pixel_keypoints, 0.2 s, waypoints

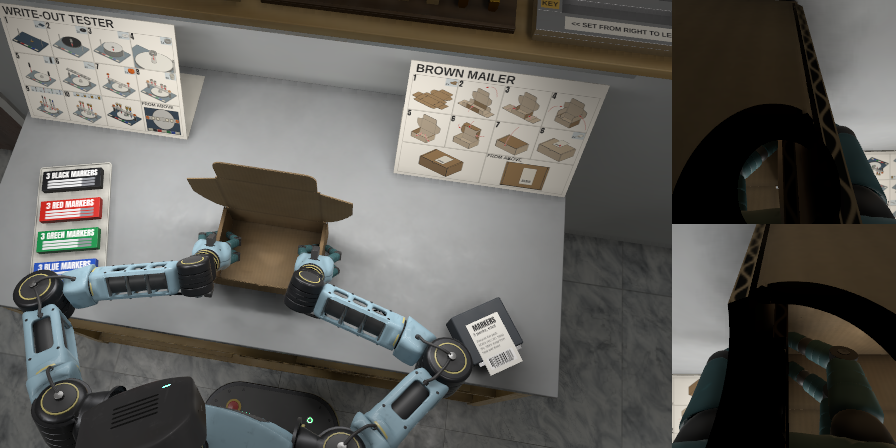R -36 73 1372, 13 -27 95, -98 -15 9, 5, tips 19 -13 129, 19 8 128, -19 8 127, -19 -13 129. L -268 42 1388, 6 -28 96, -99 -12 3, 6, tips 18 9 129, 19 -12 129, -19 -13 129, -19 9 129. Base. Camera 2165, -2 -33 -94

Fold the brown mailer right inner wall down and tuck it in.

R475574502488545501480543501t500505499i500494498m500496498r500509497 L373551501383524501391525501t500495498i500504498m500505498r500490495 B500500500
